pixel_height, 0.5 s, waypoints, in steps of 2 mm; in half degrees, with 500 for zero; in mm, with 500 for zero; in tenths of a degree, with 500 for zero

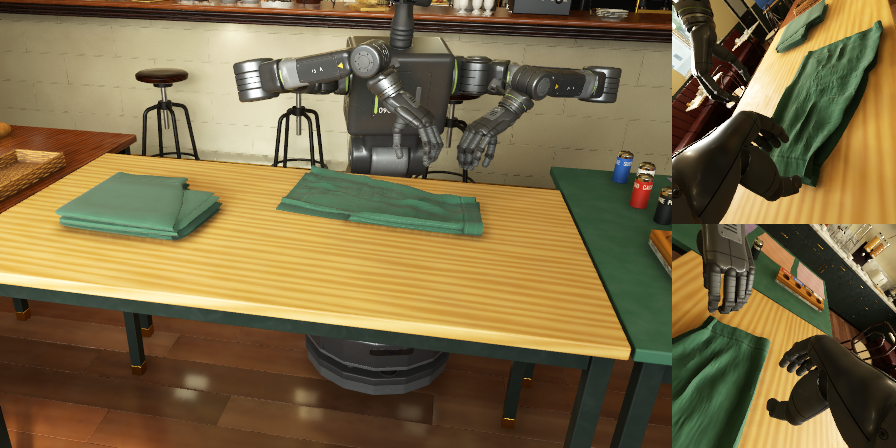R 176 391 1201, -1 100 1, 93 1 -38, 48, tips 15 16 124, 21 78 126, 4 79 126, -12 80 122, -27 82 109. L 341 447 1330, -10 99 -5, 89 11 44, 50, tips 15 -14 124, 22 -79 125, 4 -80 125, -12 -80 122, -28 -82 109. Base. Camera 1339, 1 42 91, 100 -2 0

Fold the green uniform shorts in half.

R479206421500477504502t500498500i500500500m500500500r500500500l500500500 L478186421501570492501t500501500i499500500m500500500r500499500l500500500 B500500500
